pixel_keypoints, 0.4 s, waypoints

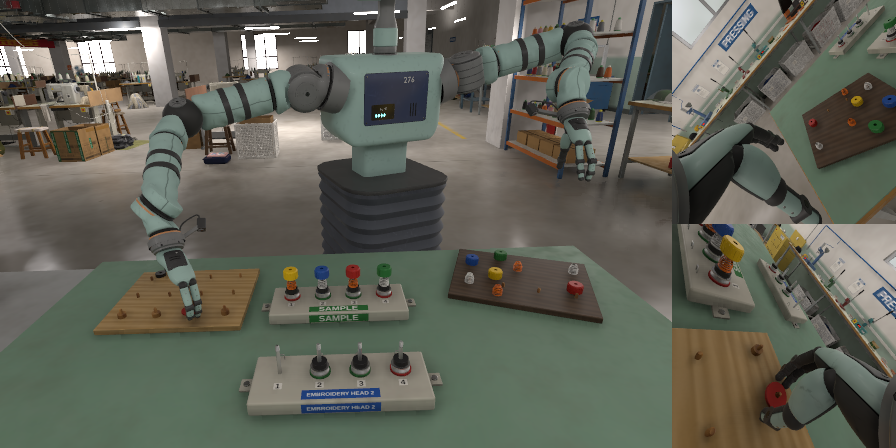R -277 159 777, 3 93 38, 51 31 -80, 35, tips 13 14 105, 20 62 105, 6 61 106. L 529 -121 919, 4 93 37, -1 -37 93, 81, tips 13 10 103, 18 -89 104, 3 -90 105. Base. Camera 457, -3 -93 -37

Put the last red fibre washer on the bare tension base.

R344538500351614495357631505t499502500i500492500m500496500 L742337500 B500500500
